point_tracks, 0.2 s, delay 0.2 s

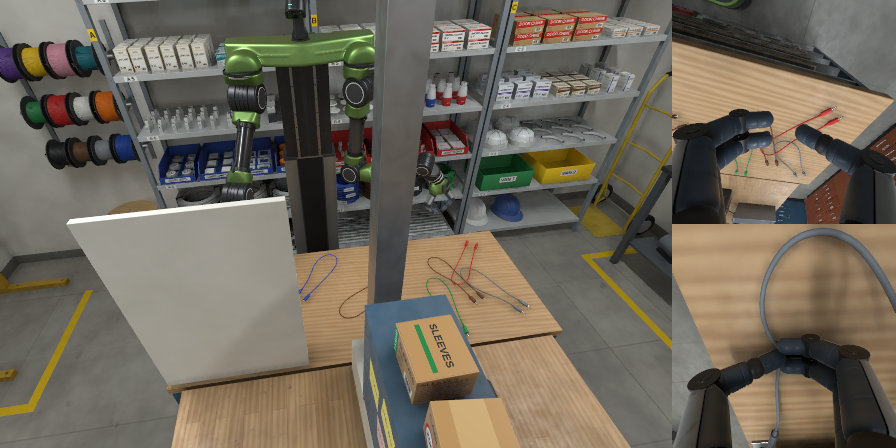R -492 368 1353, 5 78 62, 99 -13 9, 0, tips 0 -7 126, 12 3 128, -12 2 129. L 442 -52 1578, 10 90 43, 96 -21 21, 21, tips 0 20 129, 12 -19 131, -12 -19 131. Base. Camera 1113, -3 -78 -63
0: (192.1, 301.7, 1.279)
1: (198.7, 323.3, 1.352)
2: (204.3, 322.4, 1.354)
3: (0.000, -0.007, 0.126)
4: (0.012, 0.003, 0.128)
5: (-0.012, 0.002, 0.129)
10: (438.6, 184.6, 1.526)
11: (442.2, 209.9, 1.583)
12: (433.6, 211.8, 1.574)
13: (0.000, 0.020, 0.129)
14: (0.012, -0.019, 0.131)
15: (-0.012, -0.019, 0.131)
base: (0.000, 0.000, 0.000)

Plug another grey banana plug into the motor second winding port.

0: (191.9, 297.2, 1.284)
1: (198.7, 318.7, 1.358)
2: (204.2, 317.9, 1.360)
3: (0.000, 0.001, 0.122)
4: (0.012, -0.004, 0.125)
5: (-0.012, -0.004, 0.126)
10: (438.5, 184.7, 1.525)
11: (442.1, 210.1, 1.582)
12: (433.4, 212.0, 1.573)
